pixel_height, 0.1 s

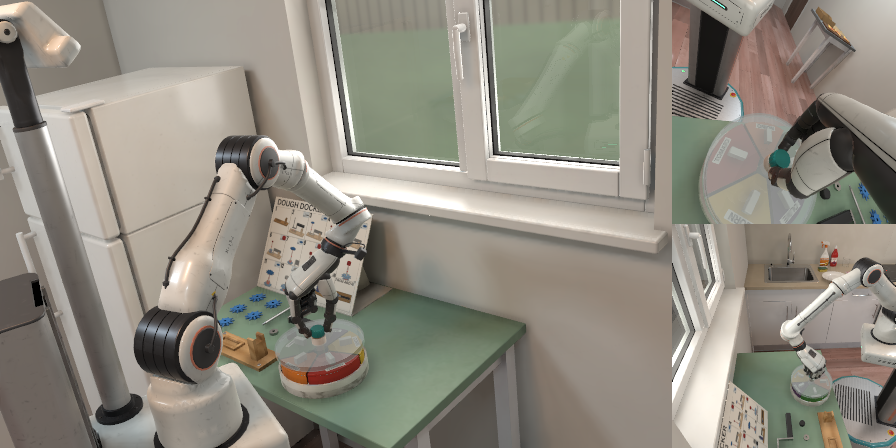R -172 827 1460, 1 100 -2, -97 1 -26, 13, tips 21 41 177, 22 90 178, 9 62 94, -14 58 83, -30 59 75. Base. Camera 957, -5 36 93, 99 15 0

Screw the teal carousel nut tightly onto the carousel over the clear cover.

R316327130502549501487t503512497i501490497m500500497r500501497l500501498 B500500500
